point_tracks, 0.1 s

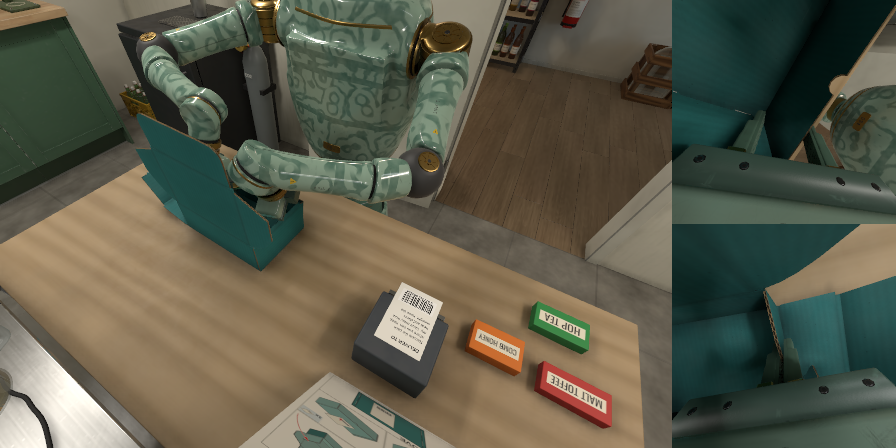R -319 -58 737, -21 85 48, -87 -39 31, 2. L -112 -45 709, 10 23 97, 20 -96 21, 52. Base. Camera 550, 2 -67 -74
0: (203.4, 151.4, 0.679)
1: (206.7, 200.9, 0.733)
2: (199.9, 197.5, 0.740)
10: (271.6, 185.6, 0.593)
11: (290.5, 189.5, 0.717)
12: (283.4, 218.5, 0.701)
base: (0.000, 0.000, 0.000)

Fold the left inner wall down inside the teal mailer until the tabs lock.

0: (203.2, 154.2, 0.680)
1: (205.9, 202.5, 0.738)
2: (199.8, 199.4, 0.744)
10: (271.2, 189.6, 0.602)
11: (292.8, 193.2, 0.724)
12: (286.8, 222.4, 0.708)
